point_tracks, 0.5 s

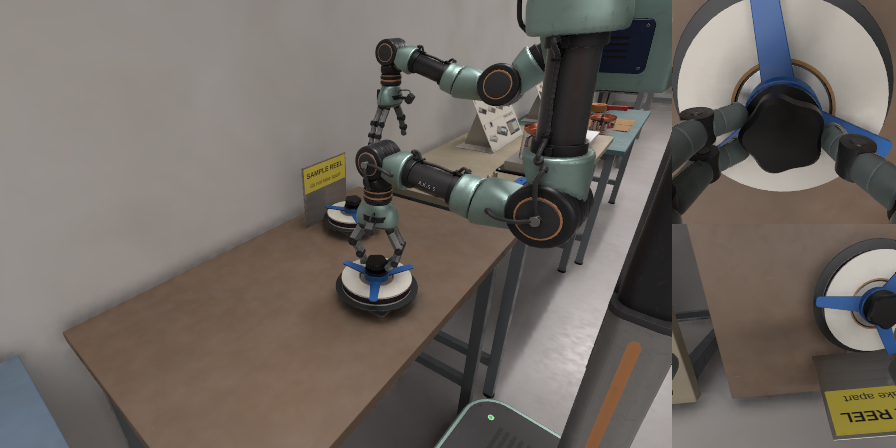R 163 -269 1177, 4 89 46, -70 35 -62, 126, tips 0 -75 146, 12 74 147, -12 74 147. L 91 81 869, 3 89 46, -93 -14 33, 41, tips 0 30 145, 12 -29 146, -12 -28 146. Base. Camera 1424, -3 -89 -46
0: (389.5, 93.8, 1.121)
1: (402.5, 129.9, 1.222)
2: (373.1, 140.0, 1.131)
3: (0.000, -0.075, 0.146)
4: (0.012, 0.074, 0.147)
5: (-0.012, 0.074, 0.147)
10: (376.6, 211.1, 0.813)
11: (362.5, 256.8, 0.879)
12: (388.9, 261.5, 0.859)
13: (0.000, 0.030, 0.145)
14: (0.012, -0.029, 0.146)
15: (-0.012, -0.028, 0.146)
base: (0.000, 0.000, 0.000)

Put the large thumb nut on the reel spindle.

0: (389.4, 93.9, 1.122)
1: (402.4, 130.1, 1.223)
2: (373.0, 140.1, 1.132)
10: (376.6, 211.6, 0.816)
11: (360.4, 254.7, 0.891)
12: (391.9, 264.3, 0.852)
13: (0.000, 0.039, 0.145)
14: (0.012, -0.040, 0.146)
15: (-0.012, -0.038, 0.146)
